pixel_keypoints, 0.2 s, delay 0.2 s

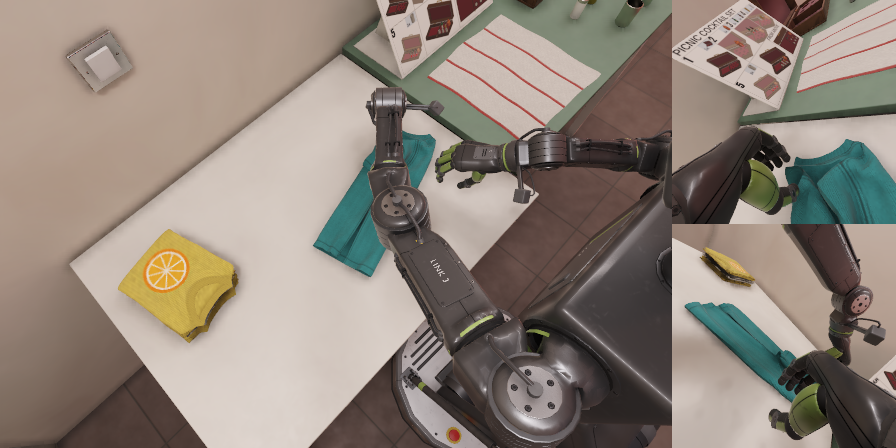R 271 -102 985, -19 34 92, -93 -37 -5, 35, tips 15 22 124, 21 72 125, 4 72 126, -13 72 122, -27 74 109. L 144 -259 1084, 5 41 91, -11 91 -41, 31, tips 15 -24 124, 21 -70 125, 4 -70 125, -13 -70 121, -28 -72 109. Base. Camera 942, -4 -42 -91

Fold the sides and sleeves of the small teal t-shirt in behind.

R639397500625442500602426500t500500500i500499500m500500500r500500500l500499500 L553300484550364484550336488t500502500i500498500m500499500r500497500l500498500 B500500500
